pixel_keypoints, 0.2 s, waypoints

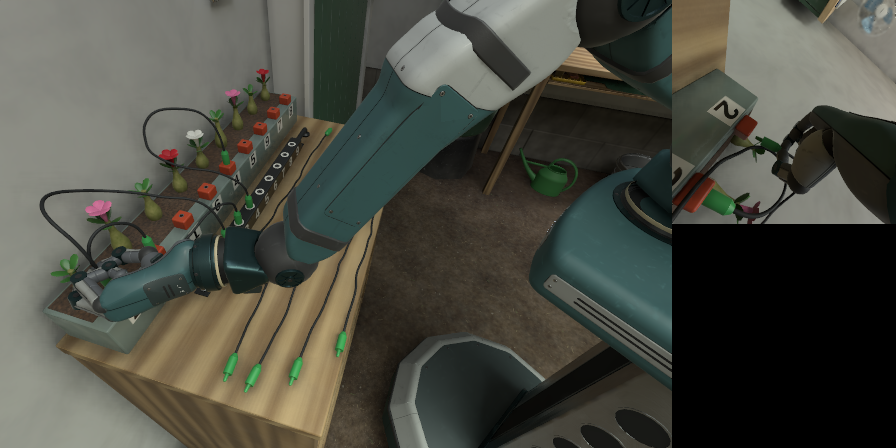R -292 49 402, -88 -30 36, -47 57 -67, 0, tips 18 40 106, 19 51 108, 6 45 62. Base. Camera 1335, 6 -69 -72

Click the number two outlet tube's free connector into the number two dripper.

R331622508267549496247568487t500505497i501493496m500500500 B500500500
